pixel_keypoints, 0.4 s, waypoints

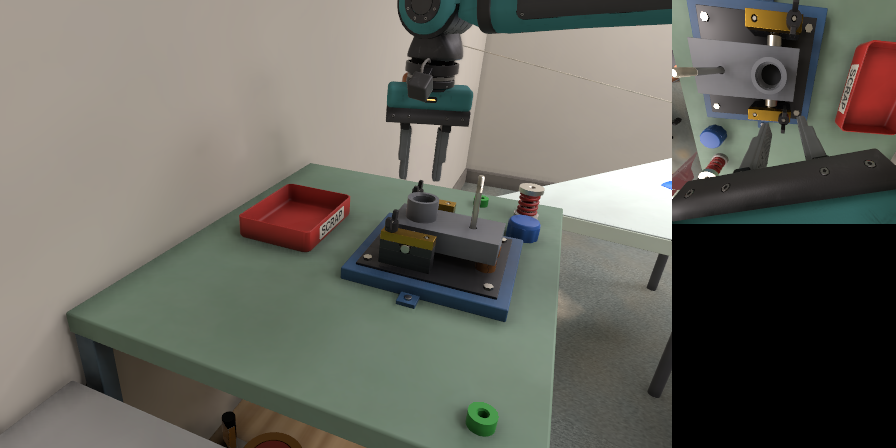R 122 -78 710, -4 90 43, -99 -7 7, 36. Camera 1190, 4 -90 -43

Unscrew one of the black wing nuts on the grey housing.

R589323519600447517561443517
